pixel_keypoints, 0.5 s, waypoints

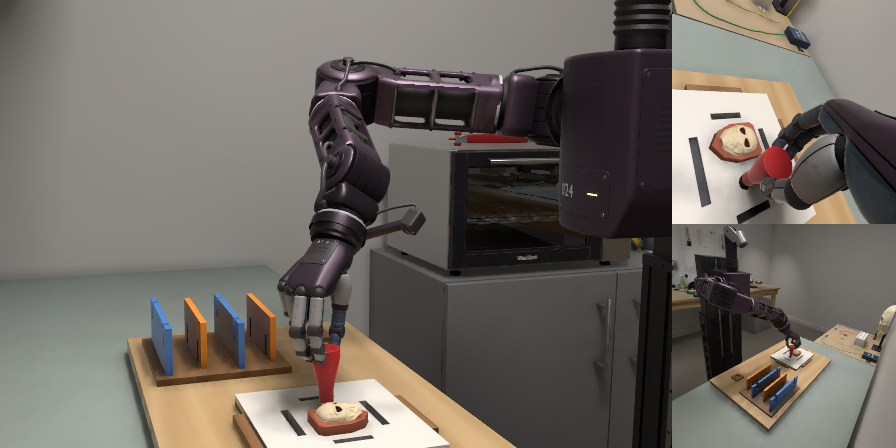R -12 133 855, 2 99 11, -52 10 -85, 24, tips 13 21 104, 20 59 105, 5 58 105, -8 36 47, -18 35 42. Base. Camera 356, 0 -99 -14

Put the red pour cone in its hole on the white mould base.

R488532502494692496479701511t501517495i499490498m499492497r500499501l501499501 B500500500
